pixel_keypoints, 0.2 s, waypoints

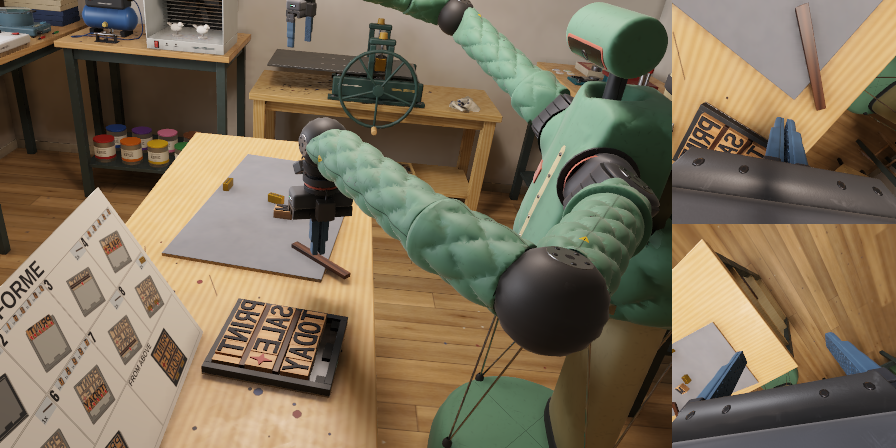R -113 -571 1756, -8 87 48, 39 -42 82, 110. L -35 44 1076, -7 89 45, 96 -7 28, 3. Base. Camera 652, 8 -87 -48

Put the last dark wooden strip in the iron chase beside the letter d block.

R465164500453230500472221500 L493450509498534511474536502 B500500500
